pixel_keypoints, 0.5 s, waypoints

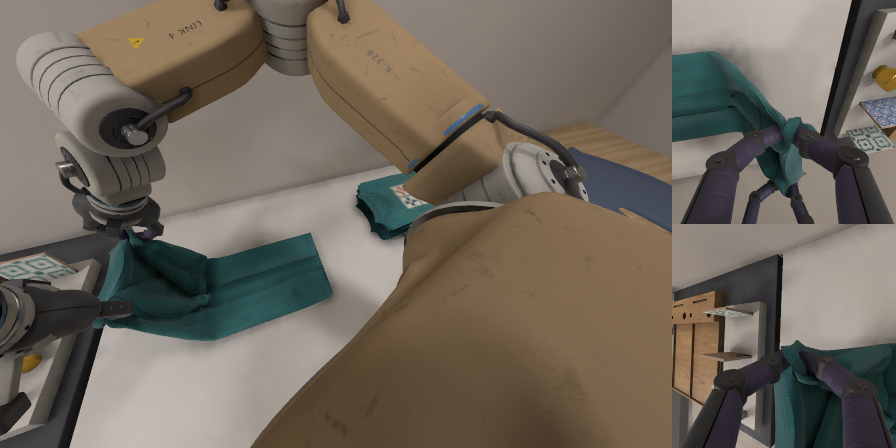R -387 19 406, -62 38 68, 77 15 62, 1, tips 0 1 145, 0 19 145. L -326 129 316, -28 33 90, -93 15 -35, 1, tips 0 10 146, 0 -7 145. Base. Head -54 49. Camera 497, 0 -65 -76

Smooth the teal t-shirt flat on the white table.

R311463522303506522314508514t500510495i500487496 L230624531290625523304621518t500488495i500516492 B519527500
